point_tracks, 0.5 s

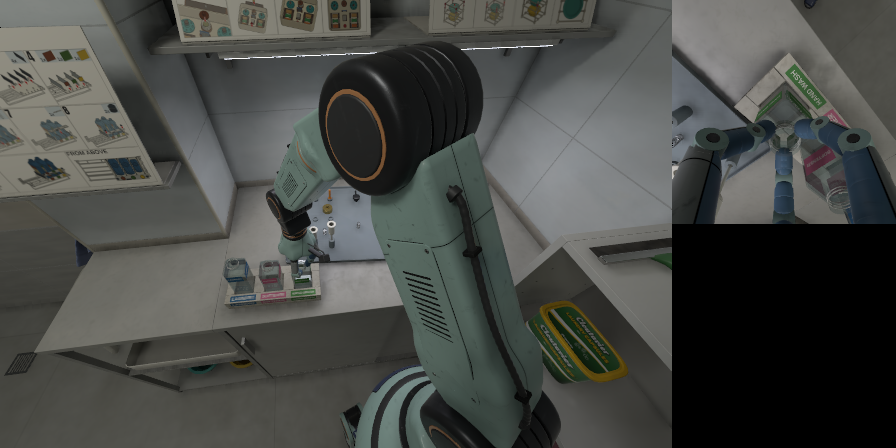R -100 117 712, -1 66 75, -92 29 -27, 23, tips 0 -18 146, 17 10 146, -19 11 145. Base. Camera 1561, 0 -65 -76
0: (295.3, 238.2, 0.622)
1: (307.2, 261.6, 0.718)
2: (292.6, 266.8, 0.706)
3: (0.000, -0.018, 0.146)
4: (0.017, 0.010, 0.146)
5: (-0.019, 0.011, 0.145)
base: (0.000, 0.000, 0.000)

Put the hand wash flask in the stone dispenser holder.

0: (296.2, 241.3, 0.632)
1: (305.3, 264.9, 0.726)
2: (296.0, 268.1, 0.718)
3: (0.000, 0.005, 0.133)
4: (-0.012, -0.008, 0.125)
5: (0.010, -0.006, 0.125)
